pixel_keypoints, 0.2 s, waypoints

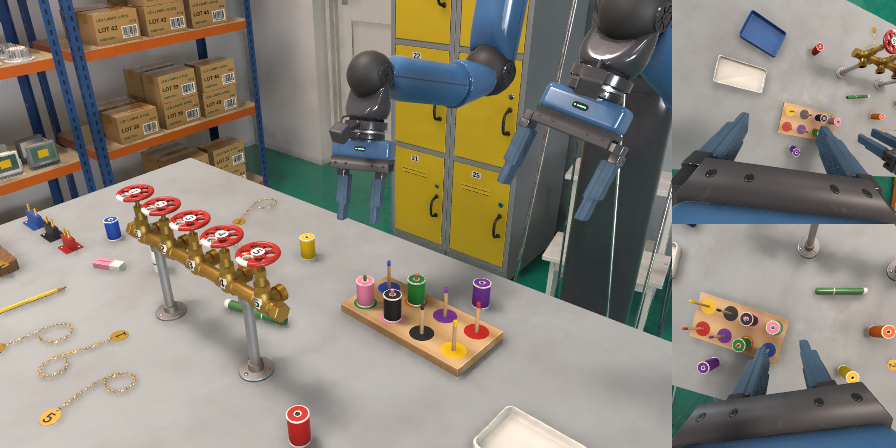R 37 -17 983, -8 98 18, -95 -12 28, 44. L 257 -40 733, -35 89 28, -73 -45 52, 94. Base. Camera 606, -4 -88 -47

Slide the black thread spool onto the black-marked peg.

R557436446569555446529546447 L751312500666423502749481501 B500500500
